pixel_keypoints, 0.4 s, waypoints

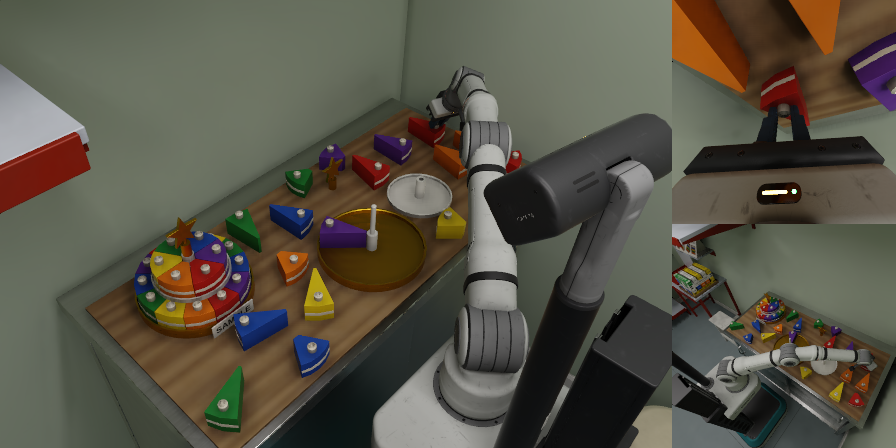R 294 -296 1739, -20 30 93, -92 27 -28, 18. Base. Camera 1941, 0 -73 -68

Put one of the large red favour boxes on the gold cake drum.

R615312492603341492594344493 B500500500
